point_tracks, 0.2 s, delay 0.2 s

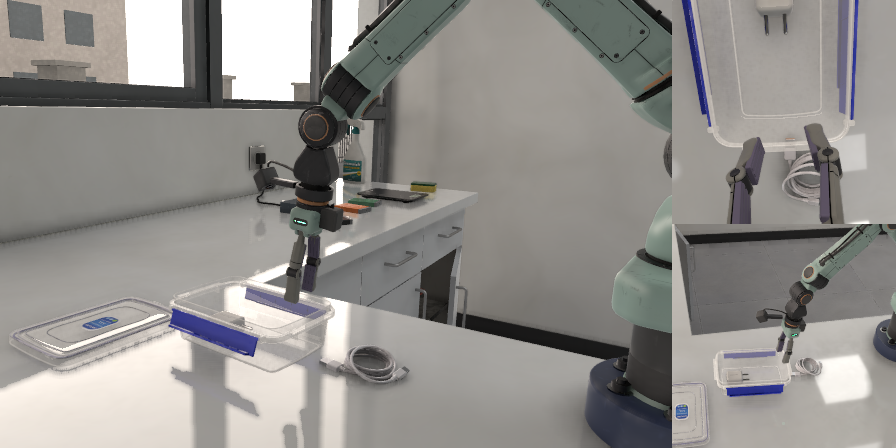R -44 76 714, -14 95 28, 40 -20 89, 35. Camera 326, 3 -98 -21
0: (313.1, 192.0, 0.680)
1: (290.3, 290.0, 0.689)
2: (310.2, 277.0, 0.738)

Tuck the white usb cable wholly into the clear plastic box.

0: (365.6, 210.1, 0.642)
1: (355.2, 317.0, 0.644)
2: (365.2, 301.9, 0.693)
